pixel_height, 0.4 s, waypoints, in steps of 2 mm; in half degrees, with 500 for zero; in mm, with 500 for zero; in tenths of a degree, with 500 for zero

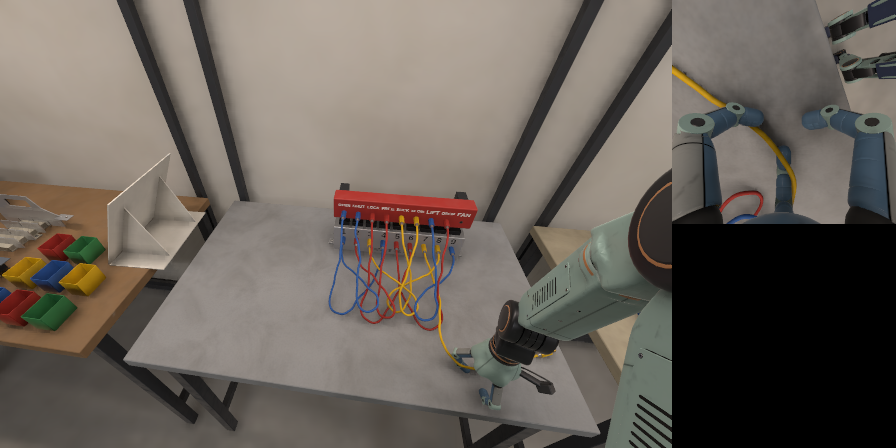R 337 703 246, 0 100 1, -93 1 -38, 46, tips 0 -33 136, 26 15 132, -26 15 132. Base. Camera 1565, 0 66 75, 100 0 0

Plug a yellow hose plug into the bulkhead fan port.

R477379431500500500494t500504496i498499499m503499499 B500500500
